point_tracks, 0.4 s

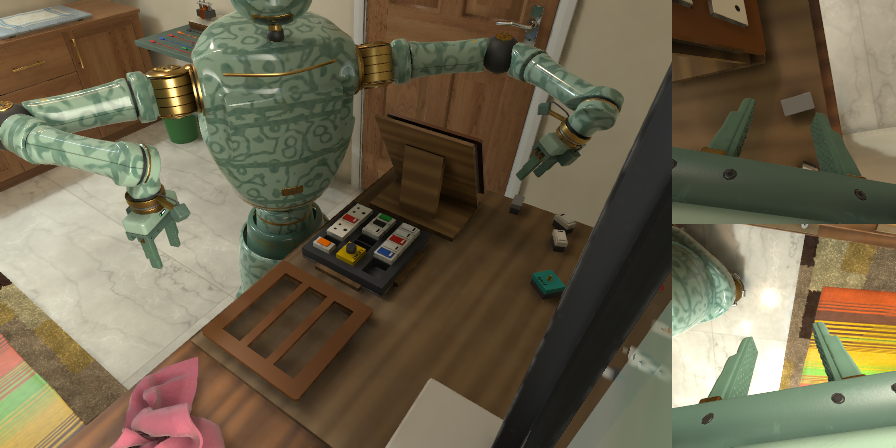R -351 57 922, 1 77 64, -27 62 -74, 57. L 472 -124 1086, -35 55 76, 85 -17 51, 57. Base. Camera 740, -1 -77 -64
0: (148.3, 204.0, 0.846)
1: (174.5, 238.6, 0.951)
2: (154.0, 263.3, 0.894)
10: (566.6, 137.4, 0.995)
11: (539.7, 170.1, 1.105)
12: (519.9, 173.6, 1.067)
base: (0.000, 0.000, 0.000)

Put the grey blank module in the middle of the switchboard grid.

0: (148.3, 204.0, 0.846)
1: (174.5, 238.6, 0.951)
2: (153.9, 263.3, 0.894)
10: (557.1, 152.6, 1.040)
11: (526.4, 178.0, 1.154)
12: (518.2, 192.3, 1.104)
